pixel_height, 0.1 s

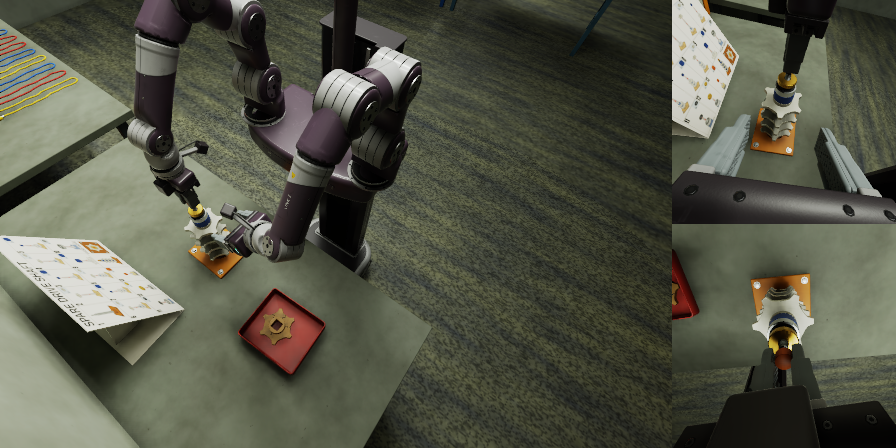R -356 700 489, 0 100 1, -85 0 52, 19. L -225 668 390, -66 57 49, 59 0 81, 72. Base. Camera 1001, 4 85 52, 100 -4 0

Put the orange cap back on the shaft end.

R189200297500500500482 L230226334
